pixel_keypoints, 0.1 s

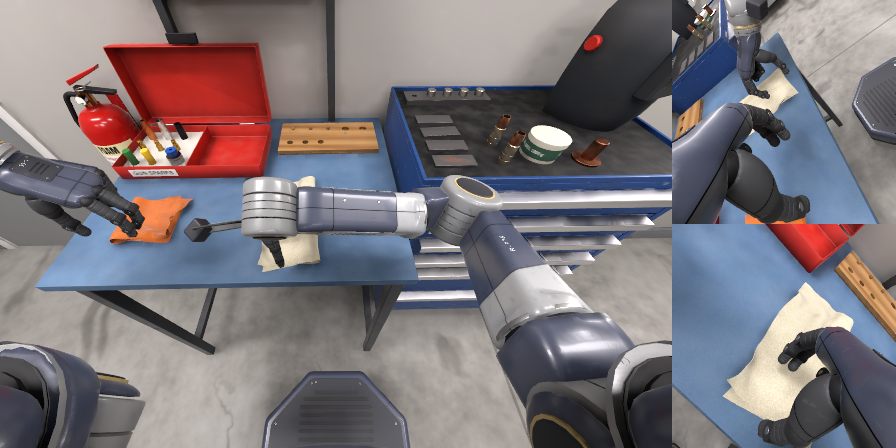R -123 47 527, 0 68 73, -26 -70 66, 65, tips 15 7 124, 23 87 125, 6 86 126, -9 41 66, -21 39 59. L -391 8 424, 0 61 79, -100 7 -5, 65, tips 15 -7 124, 24 -86 125, 7 -87 125, -10 -41 66, -21 -39 59. Base. Head 0 52. Camera 1340, 0 -61 -79

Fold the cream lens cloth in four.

R435466508445556499446506511t500500500i500500500m500500500r500500499l500500500 L207425500249508500296503500t500499501i500500500m500501501r500500500l500500500 B500500500
